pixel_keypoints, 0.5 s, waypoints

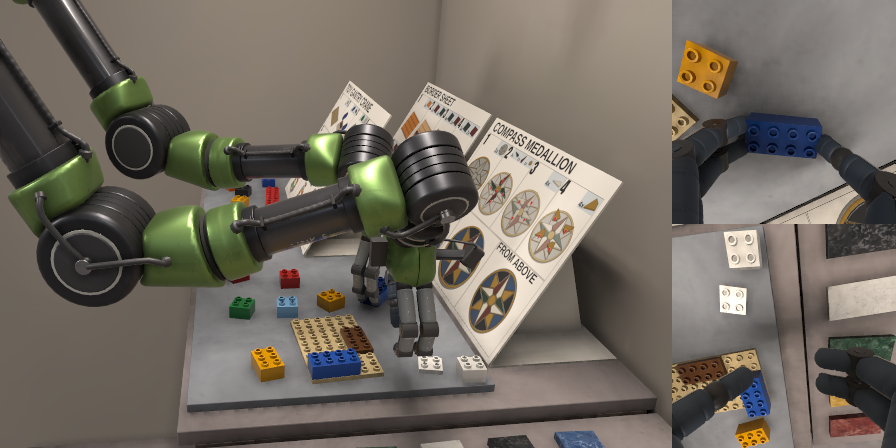R 81 141 807, -3 94 34, 13 35 -93, 48, tips 0 -33 129, 12 32 130, -12 32 131. L 70 98 1072, -3 94 34, 50 -28 82, 57, tips 0 36 144, 12 -38 147, -12 -38 147. Base. Camera 495, 3 -94 -34

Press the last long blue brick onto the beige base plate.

R572535500559650503573695498t500500500i500500500m500500500 L520465445531569438501583459t500466488i500529492m500530492 B500500500
